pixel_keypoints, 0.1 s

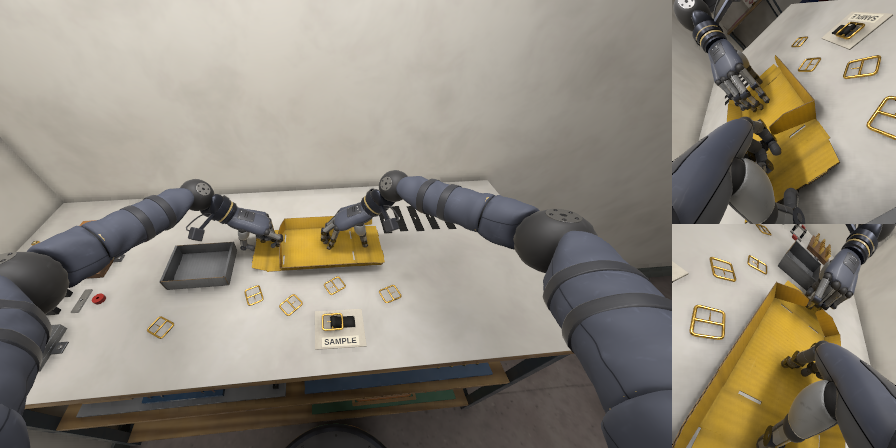R 31 56 738, 0 69 73, -100 0 -1, 92, tips 14 -4 125, 22 97 127, 4 108 124, -13 102 122, -28 101 104. L -198 69 726, 9 69 72, -100 9 3, 28, tips 17 -16 108, 16 -74 108, 6 -43 74, -10 -40 66, -21 -39 60. Base. Head 0 46. Camera 582, 0 -70 -72

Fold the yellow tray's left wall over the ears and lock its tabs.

R512494533529537526495538529t502521502i498493501m500492502r500500500l500499500 L422486502429533501440531501t500494497i500500500m500500500r500500500l500500500
